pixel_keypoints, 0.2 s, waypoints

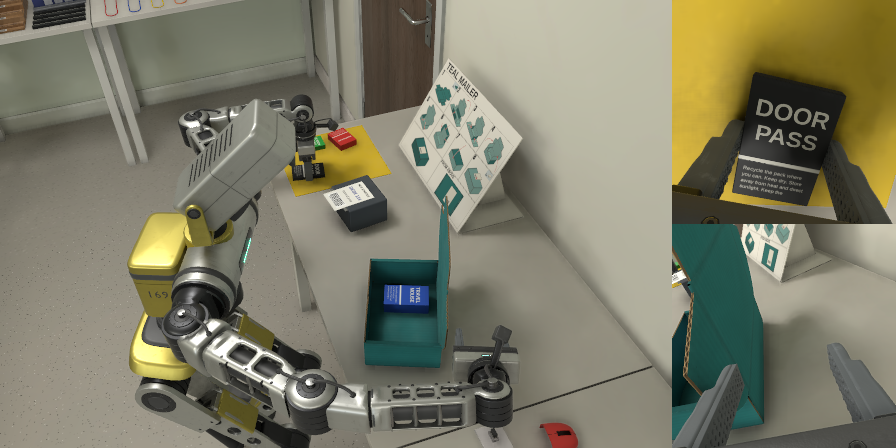R 271 213 1242, 10 -35 93, 99 1 -10, 66. L -81 -160 1929, 5 74 67, 11 67 -74, 60. Base. Camera 1187, -6 -74 -67

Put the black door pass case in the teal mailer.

R649719500 L468361495472423497471400493 B500500500
